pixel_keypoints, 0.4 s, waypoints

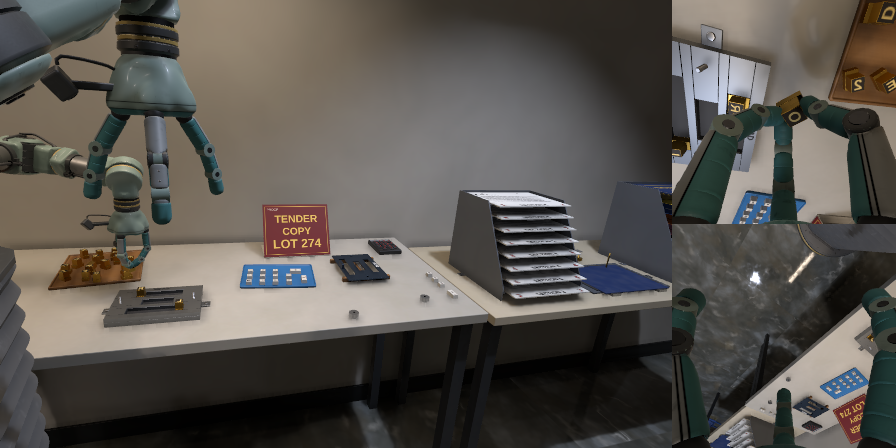R -209 -36 452, -6 96 29, -43 -28 86, 142, tips 0 -82 147, 71 41 147, -71 41 147. L -549 103 1028, -10 95 31, -86 -24 45, 10, tips 0 25 149, 6 -4 145, -6 -4 145. Base. Camera 519, 6 -96 -29

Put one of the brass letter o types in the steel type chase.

R315291498325479499321434499 L320514409323577421323582417t500475489i490517489m511516489 B500500500
